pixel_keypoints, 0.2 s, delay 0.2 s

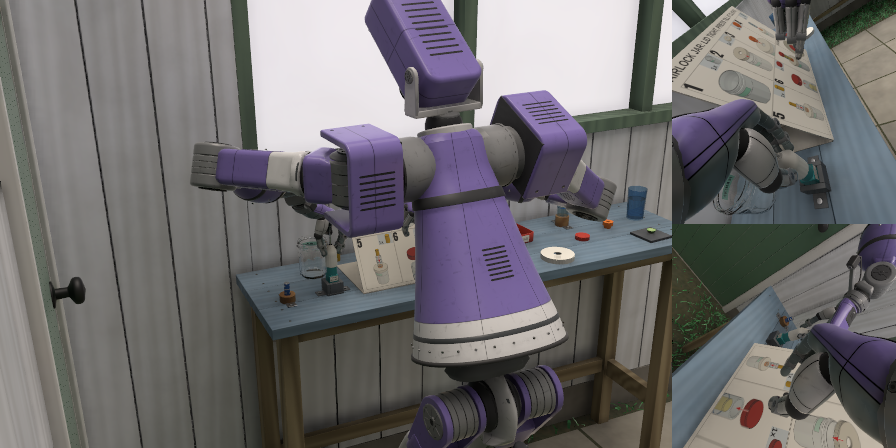R 198 16 1928, -12 70 70, -93 16 -32, 18, tips 15 23 124, 15 70 125, 6 43 74, -10 40 66. L -13 63 1922, 3 93 36, -78 24 -57, 22, tips 15 -28 124, 24 -65 125, 6 -66 125, -10 -42 56. Base. Camera 863, -3 -93 -36

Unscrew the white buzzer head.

R588456500584506500572510501t500500500i500500500m500500499r500500499 L492470499491540500496534499t502482495i498510497m500508497r500501500 B500500500
